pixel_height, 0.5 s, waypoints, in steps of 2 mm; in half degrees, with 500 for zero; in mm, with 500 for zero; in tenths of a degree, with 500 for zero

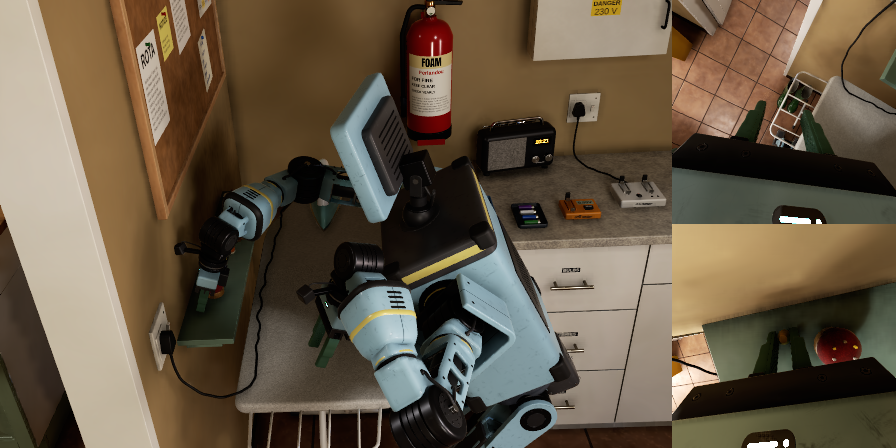R -395 1078 1411, -34 94 1, 0 -1 100, 17. L -89 931 1052, -41 90 -10, -25 0 97, 50. Base. Camera 2095, -3 52 85, 100 6 0

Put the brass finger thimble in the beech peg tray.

R201287529500500500483 L317350582500500500499 B500500500
